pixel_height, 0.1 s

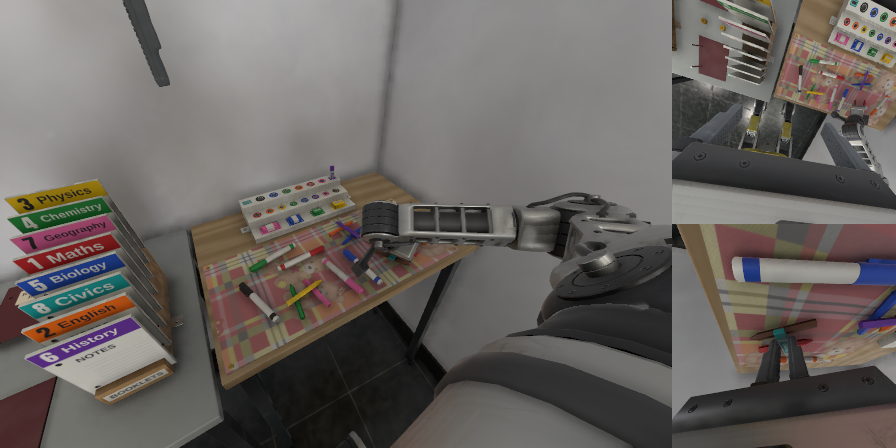R 144 434 420, 34 81 48, -82 0 57, 12. L -220 40 241, 0 100 0, 81 0 58, 110. Base. Head -36 40. Camera 460, 0 64 77, 100 0 0

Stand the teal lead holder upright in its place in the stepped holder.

R394247031500499500497 B500500500 E500499
